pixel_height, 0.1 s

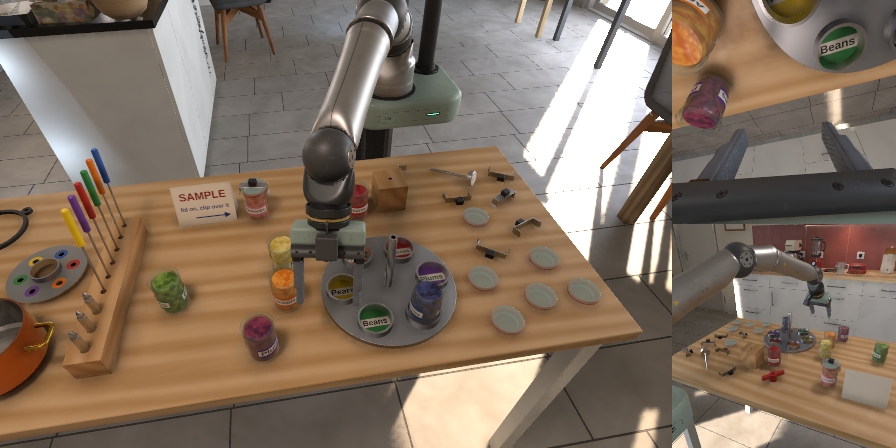R -21 532 378, -2 88 -47, 100 0 -6, 79. Base. Camera 667, -1 70 71, 100 2 0

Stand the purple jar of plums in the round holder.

R296302131490506501500 B500500500
